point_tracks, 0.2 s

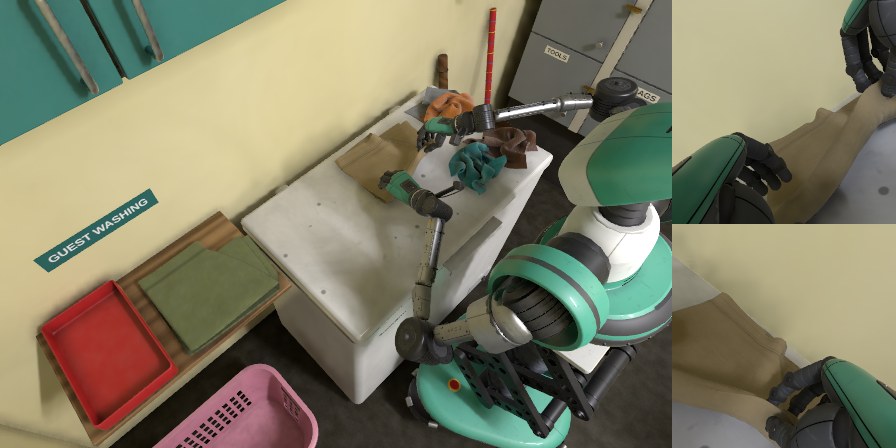R 285 -237 1342, -13 52 84, -76 -60 26, 2, tips 22 45 121, 31 61 126, 4 63 126, -13 56 122, -28 57 109. L 182 -105 1284, -16 14 98, 55 84 -3, 40, tips 15 -19 124, 21 -75 125, 4 -74 125, -13 -76 122, -28 -77 109. Base. Camera 1906, -4 -56 -83
0: (438.8, 119.3, 1.240)
1: (429.0, 149.1, 1.339)
2: (423.2, 145.1, 1.344)
3: (0.022, 0.045, 0.121)
4: (0.031, 0.061, 0.126)
5: (0.004, 0.063, 0.126)
6: (-0.013, 0.056, 0.122)
7: (-0.028, 0.057, 0.109)
10: (408.8, 178.4, 1.167)
11: (401.4, 196.4, 1.283)
12: (390.3, 179.7, 1.285)
13: (0.015, -0.019, 0.124)
14: (0.021, -0.075, 0.125)
15: (0.004, -0.074, 0.125)
16: (-0.013, -0.076, 0.122)
17: (-0.028, -0.077, 0.109)
base: (0.000, 0.000, 0.000)

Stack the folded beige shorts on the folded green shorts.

0: (438.9, 119.2, 1.239)
1: (428.8, 148.8, 1.338)
2: (423.6, 145.2, 1.343)
3: (0.021, 0.075, 0.103)
4: (0.020, 0.038, 0.116)
5: (0.005, 0.051, 0.120)
10: (408.5, 181.2, 1.177)
11: (402.1, 200.7, 1.294)
12: (387.8, 178.7, 1.294)
13: (0.015, -0.010, 0.124)
14: (0.021, -0.084, 0.125)
15: (0.004, -0.084, 0.125)
16: (-0.013, -0.084, 0.122)
17: (-0.027, -0.084, 0.109)
